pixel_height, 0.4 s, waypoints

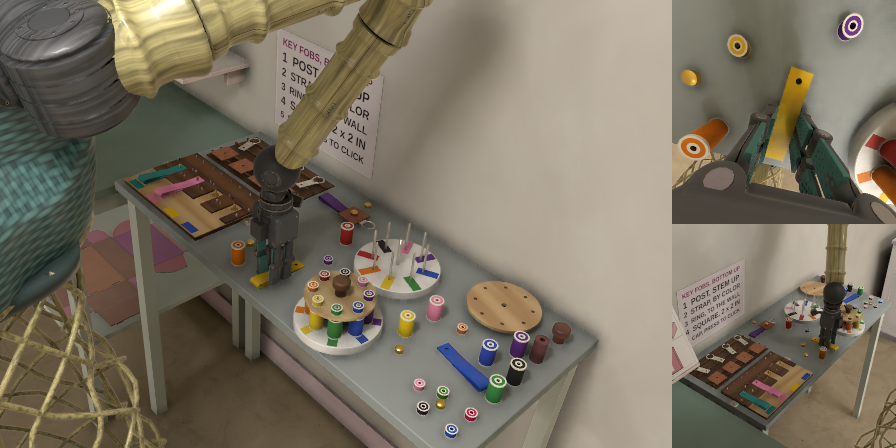R -59 882 1100, 0 100 -1, 67 -1 -74, 26. Base. Camera 905, 4 57 82, 100 -7 0

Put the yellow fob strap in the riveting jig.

R272259042500500500499 B500500500
